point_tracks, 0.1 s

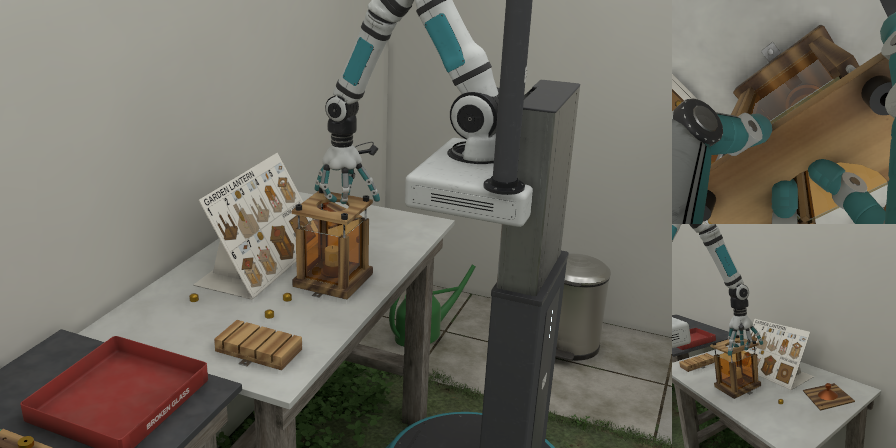R 16 -77 2243, 0 92 40, -45 36 -82, 35, tips 0 -27 146, 91 -30 145, 15 20 146, -14 20 146, -89 -29 145. Base. Camera 1073, -1 -91 -41
0: (341.0, 153.5, 2.195)
1: (345.3, 191.7, 2.265)
2: (336.5, 198.2, 2.220)
3: (0.000, -0.027, 0.146)
4: (0.091, -0.030, 0.145)
5: (0.015, 0.020, 0.146)
6: (-0.014, 0.020, 0.146)
7: (-0.089, -0.029, 0.145)
base: (0.000, 0.000, 0.000)

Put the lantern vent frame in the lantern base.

0: (340.9, 155.1, 2.197)
1: (343.9, 194.1, 2.262)
2: (337.6, 198.8, 2.229)
3: (0.000, -0.005, 0.135)
5: (0.015, 0.003, 0.139)
6: (-0.014, 0.001, 0.138)
